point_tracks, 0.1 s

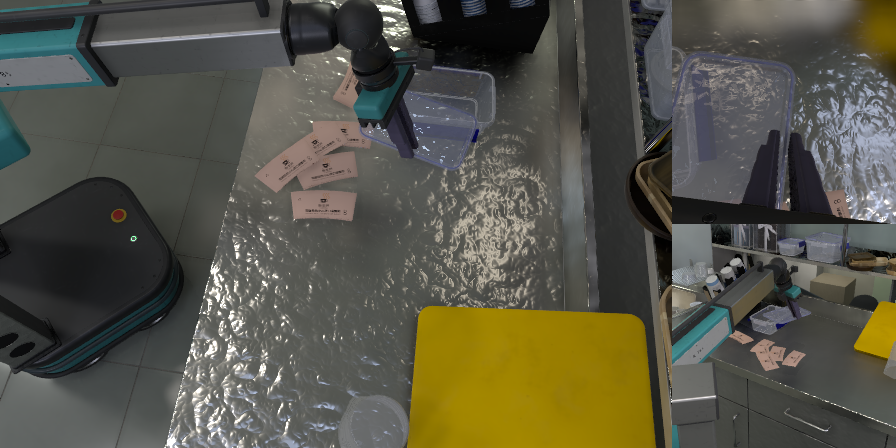R 131 -139 1020, 37 56 74, -42 81 -41, 11. Camera 991, 3 -43 -90
0: (387.6, 98.0, 0.931)
1: (410.4, 139.8, 1.026)
2: (404.2, 152.7, 1.013)

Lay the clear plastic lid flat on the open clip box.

0: (407.2, 81.4, 0.948)
1: (427.3, 122.6, 1.045)
2: (425.0, 131.1, 1.036)
